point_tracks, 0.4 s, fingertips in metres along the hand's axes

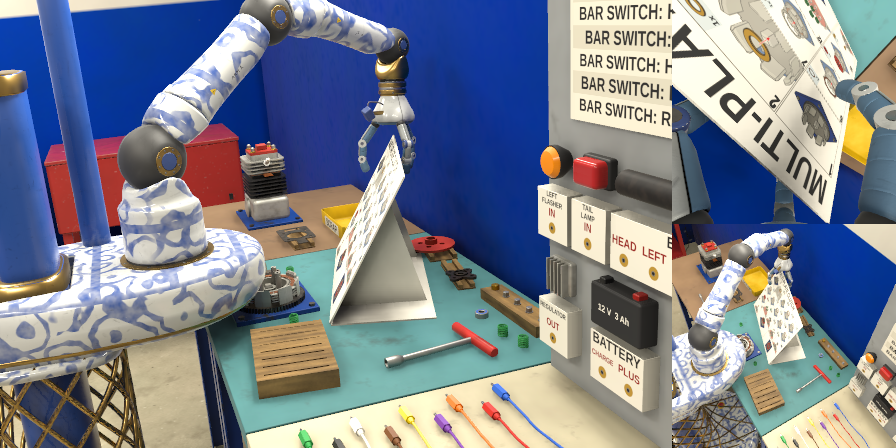R 126 -128 1634, 3 98 19, -36 -16 92, 101, tips 0 -57 146, 53 30 147, -49 29 147. Base. Camera 1355, -9 -96 -28
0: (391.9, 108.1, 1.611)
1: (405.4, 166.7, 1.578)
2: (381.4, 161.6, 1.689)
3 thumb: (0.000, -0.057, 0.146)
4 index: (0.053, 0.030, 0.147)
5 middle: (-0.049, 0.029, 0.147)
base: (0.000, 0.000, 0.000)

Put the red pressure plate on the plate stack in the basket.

0: (392.4, 95.5, 1.597)
1: (401.8, 155.7, 1.584)
2: (377.0, 147.7, 1.672)
3 thumb: (0.000, -0.047, 0.147)
4 index: (0.054, 0.031, 0.146)
5 middle: (-0.033, 0.019, 0.146)
base: (0.000, 0.000, 0.001)
